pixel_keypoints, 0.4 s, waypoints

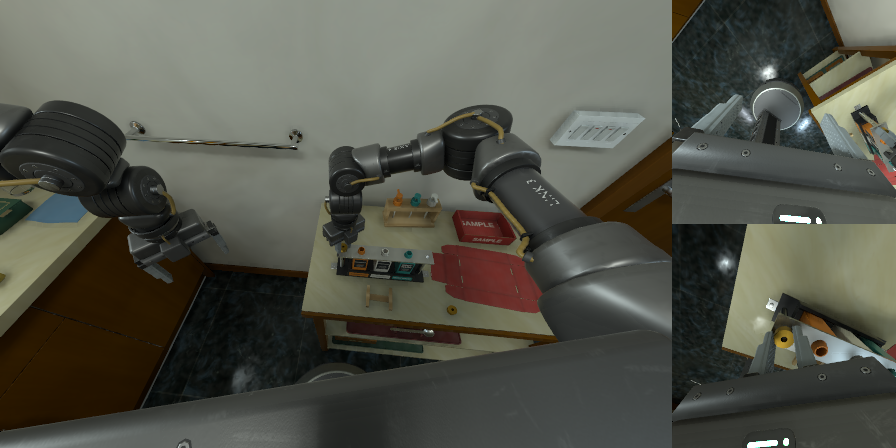R 22 69 691, 0 62 79, 85 -41 32, 25. L -304 82 489, 0 62 79, 81 -46 36, 110. Camera 1538, 0 -62 -79

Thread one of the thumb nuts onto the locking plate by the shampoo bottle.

R507496501501530518511535484 L328505500
